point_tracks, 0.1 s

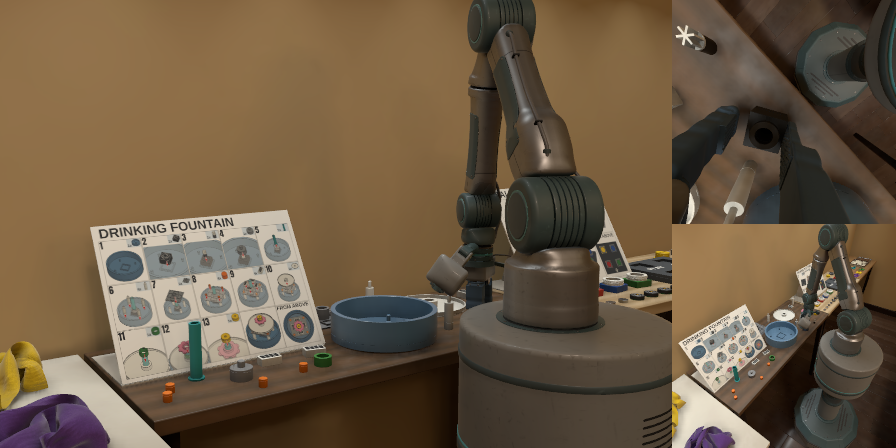R 296 217 1593, 1 99 14, -45 13 -88, 55. Base. Camera 470, -1 -99 -14
0: (476.1, 270.1, 1.576)
1: (480.1, 321.5, 1.626)
2: (469.9, 330.3, 1.560)
base: (0.000, 0.000, 0.000)

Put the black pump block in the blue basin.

0: (476.1, 270.1, 1.576)
1: (477.4, 323.7, 1.609)
2: (472.6, 327.9, 1.578)
